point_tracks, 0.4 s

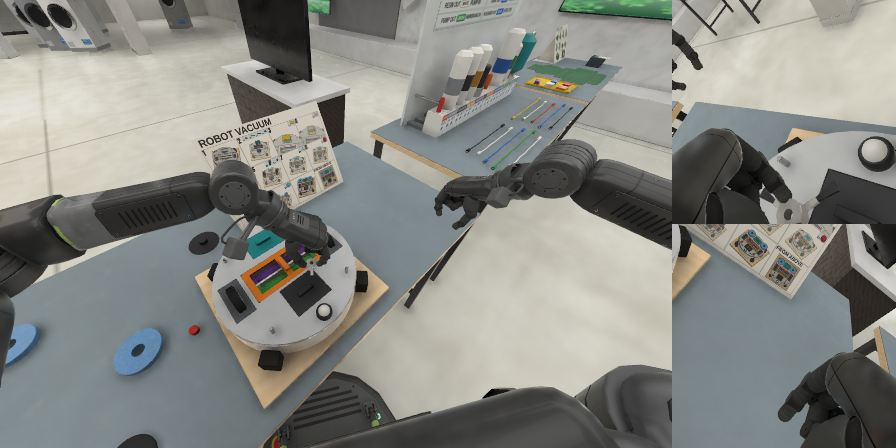R 272 -15 543, -1 67 75, -53 -64 56, 21, tips 15 22 124, 15 72 125, 6 44 74, -10 40 66, -22 39 60. L -55 83 485, -2 68 74, -100 2 -4, 9, tips 16 -31 124, 15 -66 125, 7 -45 62, -10 -43 56, -22 -42 51. Base. Head -11 46. Camera 1380, 1 -67 -75
0: (469.8, 176.1, 0.454)
1: (454.0, 222.1, 0.532)
2: (440.4, 211.8, 0.555)
3: (0.015, 0.022, 0.124)
4: (0.015, 0.072, 0.125)
5: (0.006, 0.044, 0.074)
6: (-0.010, 0.040, 0.066)
7: (-0.022, 0.039, 0.060)
10: (305.0, 224.1, 0.397)
11: (302.8, 261.5, 0.485)
12: (316.4, 261.2, 0.486)
13: (0.016, -0.031, 0.124)
14: (0.015, -0.066, 0.125)
15: (0.007, -0.045, 0.062)
16: (-0.010, -0.043, 0.056)
17: (-0.022, -0.042, 0.051)
base: (0.000, 0.000, 0.000)
head: (-0.201, 0.800)

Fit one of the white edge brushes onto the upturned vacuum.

0: (484.0, 177.6, 0.457)
1: (464.9, 223.5, 0.534)
2: (453.2, 212.3, 0.559)
5: (0.006, 0.043, 0.073)
7: (-0.021, 0.040, 0.059)
10: (345.2, 223.1, 0.407)
11: (338.3, 258.5, 0.497)
12: (347.0, 260.6, 0.494)
13: (0.018, -0.047, 0.119)
14: (0.018, -0.051, 0.120)
15: (0.007, -0.045, 0.063)
16: (-0.010, -0.042, 0.056)
17: (-0.021, -0.041, 0.051)
